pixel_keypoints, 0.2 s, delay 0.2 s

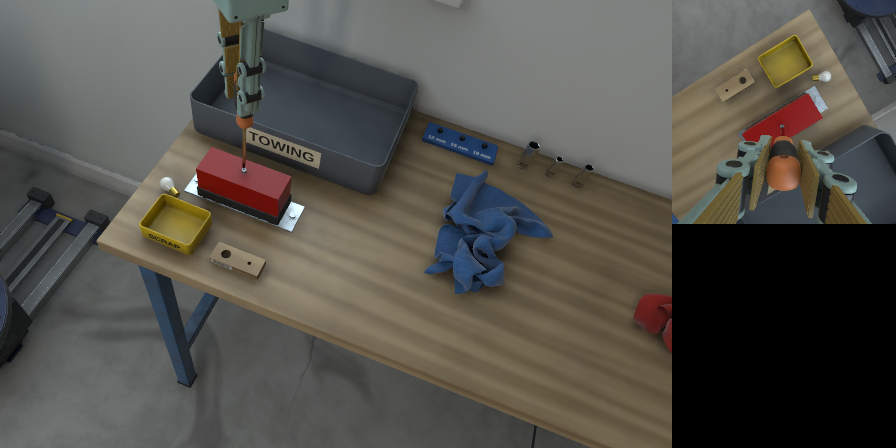R -141 -198 808, -12 57 81, -50 -74 45, 31. Camera 825, 12 -57 -81

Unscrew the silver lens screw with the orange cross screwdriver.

R405197500404316499410288501
